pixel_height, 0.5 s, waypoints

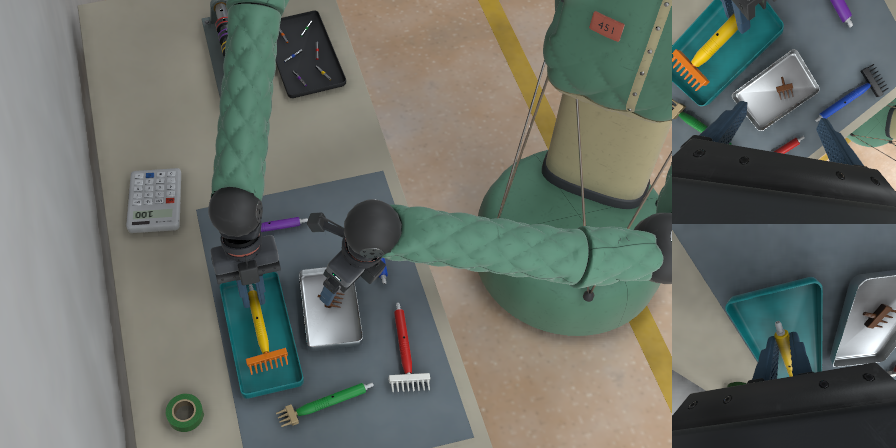R -182 1512 867, 6 97 -25, 97 0 24, 17. L -14 1431 859, -20 97 17, 65 0 76, 96. Camera 1555, -2 83 56, 100 2 0

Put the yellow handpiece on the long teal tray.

R254303019500500500483 L346277124
